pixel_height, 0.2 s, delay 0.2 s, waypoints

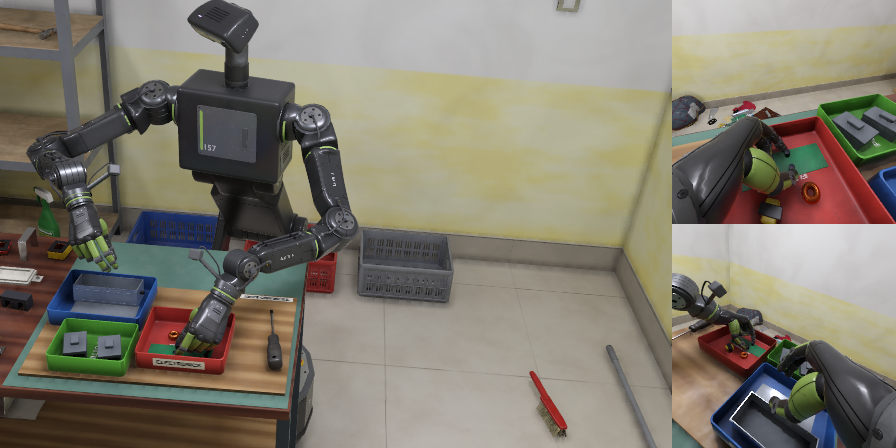R -438 1025 1503, 44 89 -11, 14 -19 -97, 37, tips 15 21 124, 24 73 125, 6 73 125, -10 40 66, -21 39 60. L -261 1135 1348, -57 82 0, 0 0 100, 17, tips 16 -25 124, 15 -70 125, 7 -45 63, -10 -43 56, -22 -42 51. Base. Camera 1165, 4 51 86, 100 -7 0

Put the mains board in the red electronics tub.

R111260140t500499500i500500500m500500500r500500500l500500498 L179346030500500500509t499507500i500493500m500500502r500501501l500501502 B500500500
